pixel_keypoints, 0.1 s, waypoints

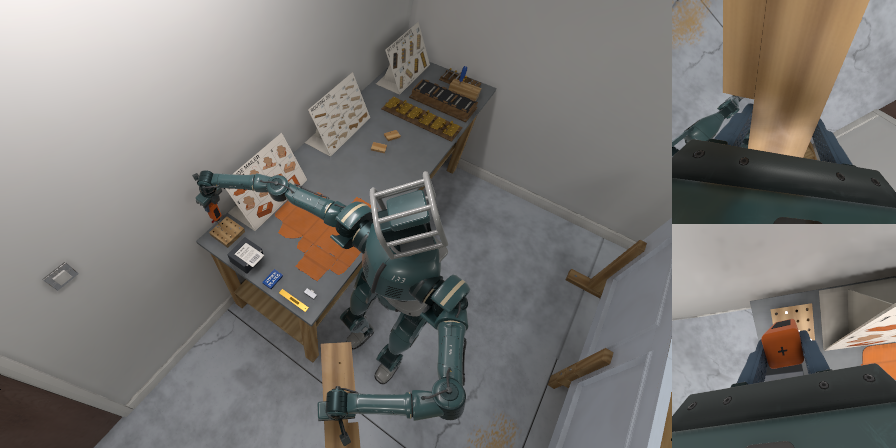R -558 -82 1719, -19 46 87, 53 -70 48, 42. L -1 616 1235, -2 57 82, -100 4 -6, 76. Base. Camera 1614, 1 -57 -82

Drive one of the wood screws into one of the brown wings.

R370438474368466477376456474 L500774499485785499511782499 B499500500
